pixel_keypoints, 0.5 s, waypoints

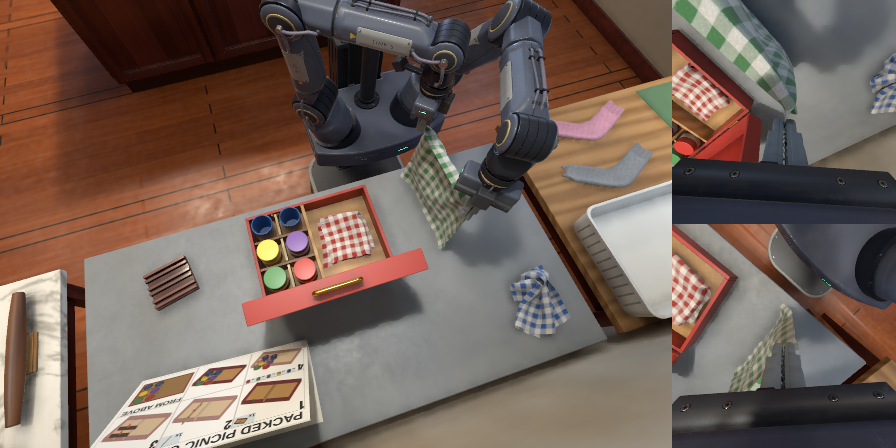R 209 -240 823, 2 37 93, 46 -82 32, 2. L 284 -24 736, -10 51 86, 88 44 -17, 2. Base. Camera 1730, -2 -38 -93

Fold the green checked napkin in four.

R613311561598364555600358551 L669442562646488559639484558 B500500500
